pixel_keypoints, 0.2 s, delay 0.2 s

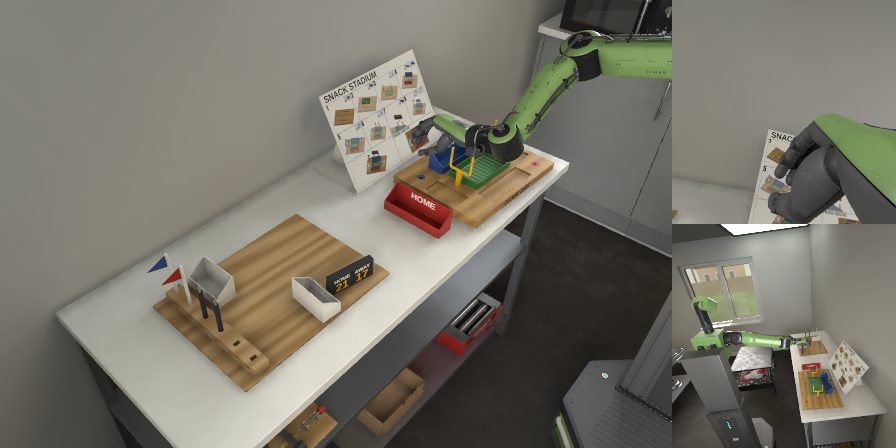R 205 -191 1434, -59 41 69, -39 -90 19, 16, tips 16 31 124, 21 63 125, 4 63 125, -12 64 121. Base. Camera 1917, 0 -76 -65

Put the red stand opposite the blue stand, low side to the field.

R620340502588391501580367502t500500500i500500500m500500500r500500500 B502500464
